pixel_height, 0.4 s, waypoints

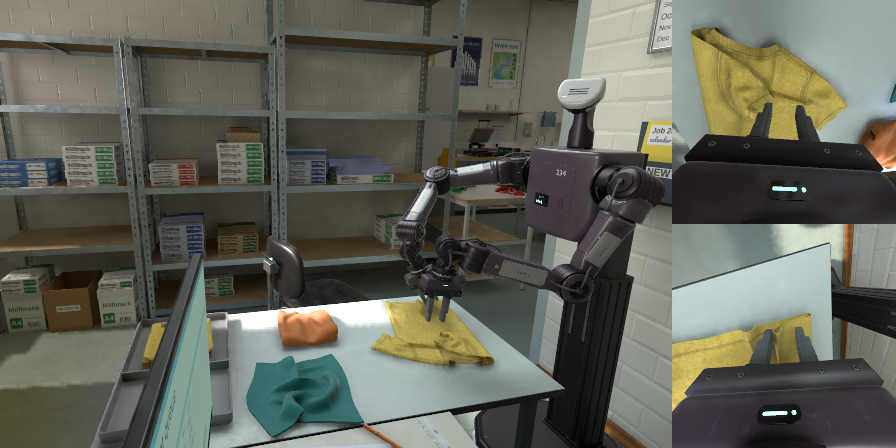R 357 638 1447, 40 91 3, 91 -41 8, 32. L 295 550 1124, -10 99 -2, -98 -11 -16, 33. Base. Camera 662, 0 24 97, 100 -2 0

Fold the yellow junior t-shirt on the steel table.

R429298025500500500501 L434316112 B500500500
